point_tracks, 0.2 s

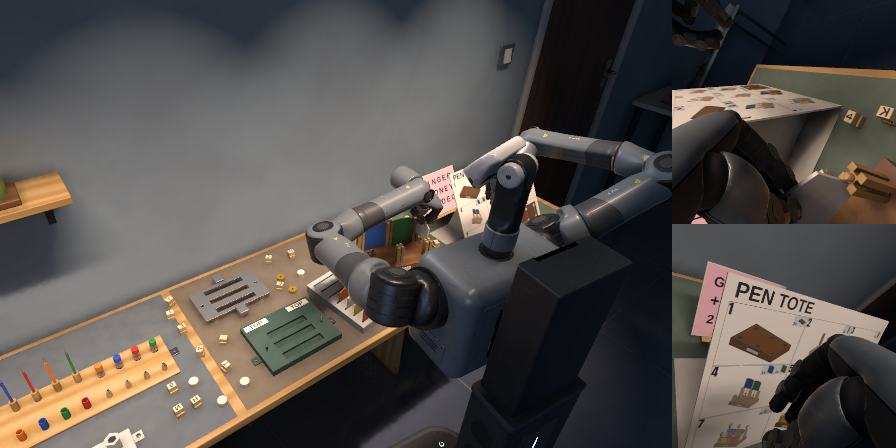R 491 -81 1484, -1 83 56, 11 -56 82, 15, tips 17 31 124, 25 63 125, 6 62 125, -13 41 66. L 290 -11 1541, -9 61 79, -96 16 -23, 0, tips 17 -38 123, 24 -53 125, 6 -52 124, -14 -43 57. Base. Camera 1012, 2 -82 -57
0: (499.1, 163.0, 1.416)
1: (492.0, 200.2, 1.469)
2: (490.2, 194.4, 1.498)
3: (0.017, 0.031, 0.124)
4: (0.025, 0.063, 0.125)
5: (0.006, 0.062, 0.125)
6: (-0.013, 0.041, 0.066)
10: (433.1, 195.4, 1.447)
11: (421.0, 220.0, 1.539)
12: (426.6, 219.0, 1.543)
13: (0.017, -0.038, 0.123)
14: (0.024, -0.053, 0.125)
15: (0.006, -0.052, 0.124)
16: (-0.014, -0.043, 0.057)
base: (0.000, 0.000, 0.000)

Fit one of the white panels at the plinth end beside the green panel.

0: (499.0, 163.0, 1.416)
1: (491.9, 200.2, 1.469)
2: (490.1, 194.4, 1.498)
5: (0.006, 0.063, 0.125)
10: (432.0, 202.6, 1.462)
11: (420.0, 226.5, 1.554)
12: (425.6, 225.6, 1.558)
13: (0.020, -0.062, 0.113)
14: (0.023, -0.039, 0.119)
15: (0.006, -0.041, 0.118)
16: (-0.013, -0.043, 0.057)
